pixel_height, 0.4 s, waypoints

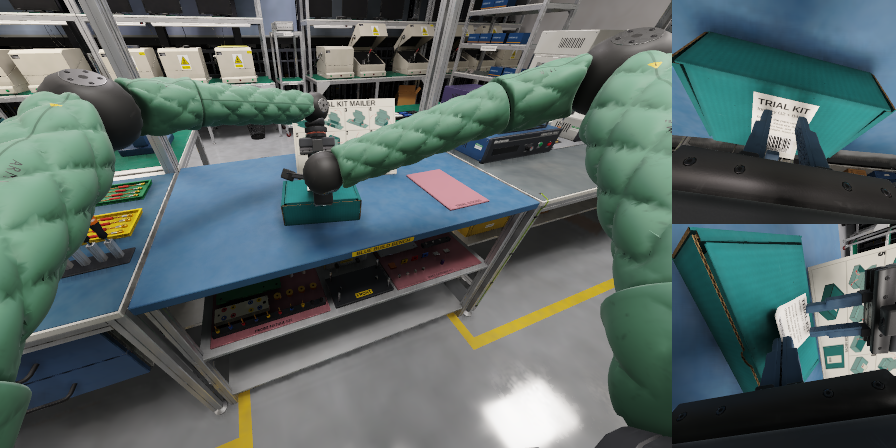R -45 352 606, -10 63 77, -8 -78 62, 0. L -55 357 694, 5 91 -42, 99 0 13, 30. Base. Head -8 38. Camera 456, 0 62 78, 100 0 0

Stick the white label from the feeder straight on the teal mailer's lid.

R320190100498500499512 L318179089500500499500 B500500500
